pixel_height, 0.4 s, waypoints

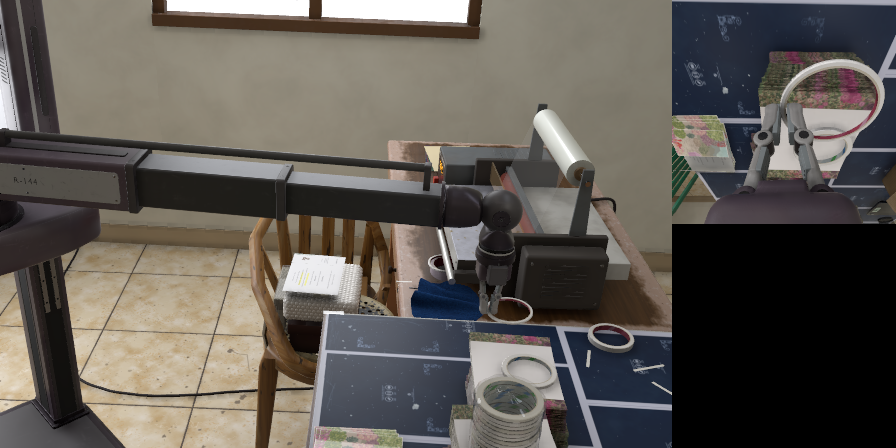R 299 800 1246, 0 100 0, 100 0 1, 5. Camera 976, 1 46 89, 100 -3 0

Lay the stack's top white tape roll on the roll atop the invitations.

R509336176500500500495
